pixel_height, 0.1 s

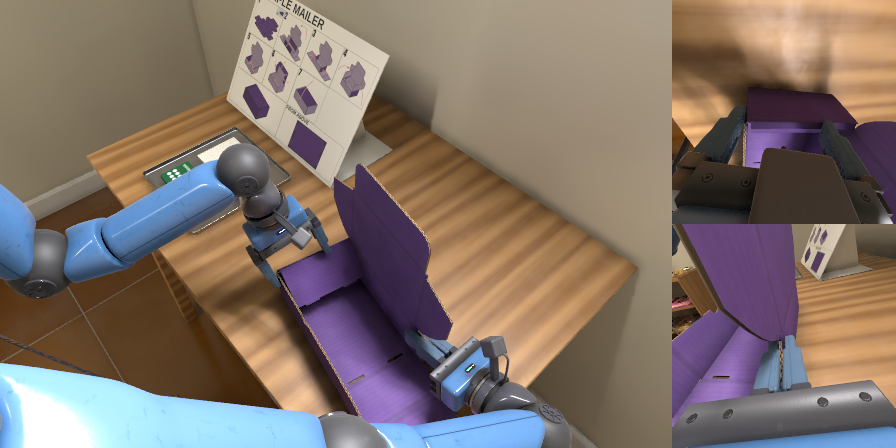R 126 718 363, -63 22 75, 77 1 64, 6. L -67 695 491, 29 96 -3, 83 -24 51, 94. Base. Camera 774, 0 77 64, 100 0 0

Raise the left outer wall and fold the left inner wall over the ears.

R414334056500498500494 L299263075507499510500 B500500500
